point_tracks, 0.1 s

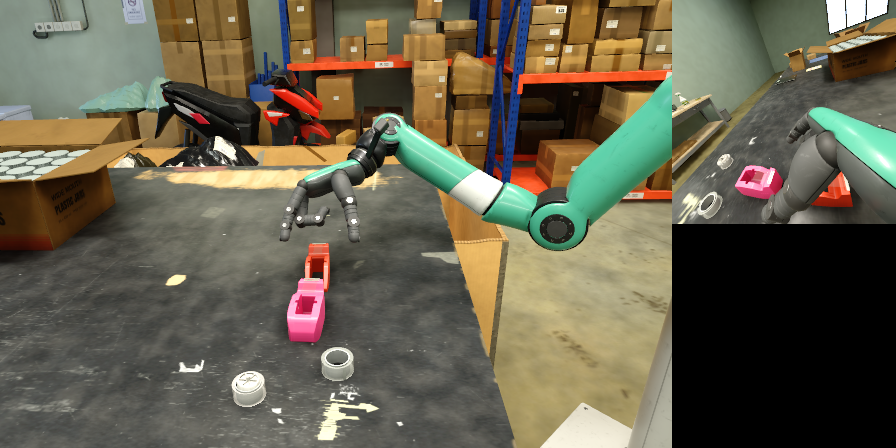R -32 17 903, -6 91 -42, -99 -1 12, 76, tips 22 -8 153, 22 122 154, 8 54 93. Camera 508, -4 -91 -42
0: (322.2, 176.3, 0.954)
1: (343.3, 232.4, 0.898)
2: (292.4, 231.8, 0.909)
3: (0.022, -0.008, 0.153)
4: (0.022, 0.122, 0.154)
5: (0.008, 0.054, 0.093)

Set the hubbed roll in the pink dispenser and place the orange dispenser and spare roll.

0: (327.7, 186.6, 0.923)
1: (341.7, 245.4, 0.866)
2: (299.7, 243.6, 0.878)
3: (0.022, 0.006, 0.153)
4: (0.022, 0.111, 0.154)
